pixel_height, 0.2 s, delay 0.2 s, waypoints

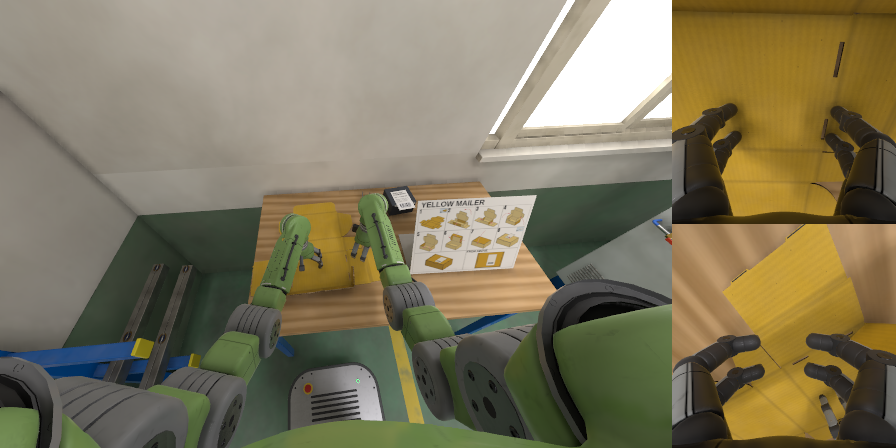R 103 773 456, -5 100 -4, -40 -6 -91, 44, tips 18 -30 130, 18 30 131, -18 30 131, -18 -30 130. L -126 810 417, 0 100 2, -99 0 -13, 104, tips 18 60 147, 18 -60 146, -18 -60 147, -18 60 147. Base. Head -7 53. Camera 827, 0 80 61, 100 0 0

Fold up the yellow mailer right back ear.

R360241054493569505499i500500500m500500500r500500500 L304267000498500500498t500500501i500502501m500500500r500491503 B500501500 E500500
